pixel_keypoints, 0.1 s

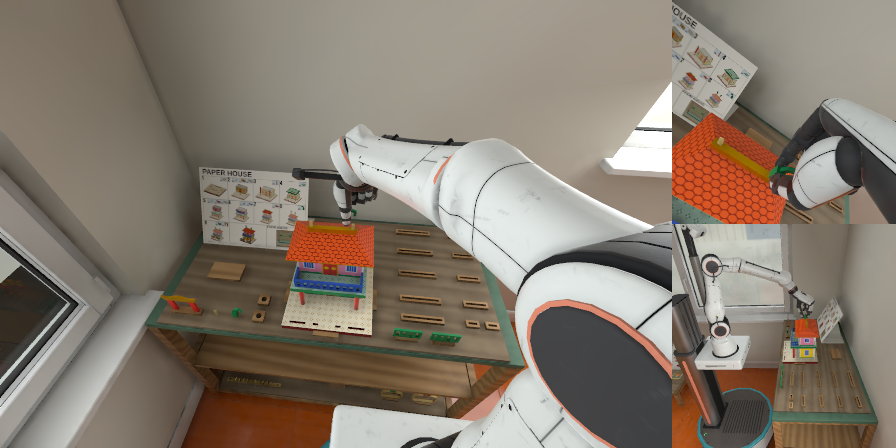R 28 -22 763, -1 73 69, 9 -68 72, 0, tips 21 52 176, 23 80 178, 9 64 89, -14 60 80, -31 59 73. Base. Camera 1615, 0 -72 -70

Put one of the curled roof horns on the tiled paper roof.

R519427514516486513517478513t501511497i502490497m500500500r500500500l501500501 B500500500
